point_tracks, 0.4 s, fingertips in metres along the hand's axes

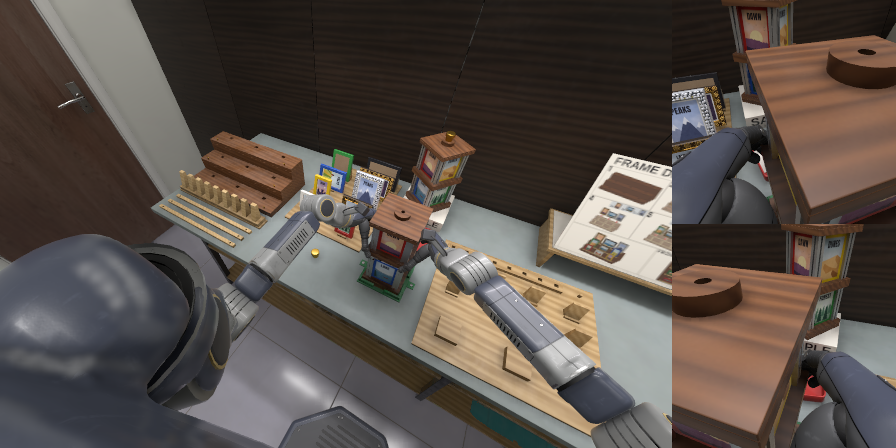R 210 79 745, -50 32 80, 49 -66 57, 96, tips 15 -21 118, 20 115 118, 3 115 120, -13 113 118, -29 110 98. L 126 44 778, 49 76 42, -51 65 -57, 96, tips 15 20 118, 21 -116 117, 4 -115 120, -12 -113 118, -28 -109 99. Base. Head 30 48. Camera 779, 0 -66 -75
0: (443.9, 239.2, 0.649)
1: (401.6, 265.9, 0.712)
2: (415.0, 236.6, 0.778)
3 thumb: (0.015, -0.021, 0.118)
4 index: (0.020, 0.115, 0.118)
5 middle: (0.003, 0.115, 0.120)
6 ring: (-0.013, 0.113, 0.118)
7 little: (-0.029, 0.110, 0.098)
10: (359.1, 206.2, 0.727)
11: (368.9, 251.7, 0.745)
12: (385.1, 225.3, 0.811)
13 thumb: (0.015, 0.020, 0.118)
14 index: (0.021, -0.116, 0.117)
15 middle: (0.004, -0.115, 0.120)
16 ring: (-0.012, -0.113, 0.118)
17 little: (-0.028, -0.109, 0.099)
base: (0.000, 0.000, 0.000)
head: (0.525, 0.845)

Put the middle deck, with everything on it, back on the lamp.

0: (443.4, 240.0, 0.651)
1: (401.4, 266.9, 0.714)
2: (414.4, 237.5, 0.781)
3 thumb: (0.014, 0.004, 0.124)
4 index: (0.019, 0.092, 0.124)
5 middle: (0.006, 0.099, 0.123)
10: (359.2, 207.2, 0.730)
11: (368.5, 252.6, 0.748)
12: (385.2, 226.4, 0.813)
13 thumb: (0.011, -0.004, 0.124)
14 index: (0.021, -0.090, 0.124)
15 middle: (0.006, -0.101, 0.123)
17 little: (-0.029, -0.110, 0.098)
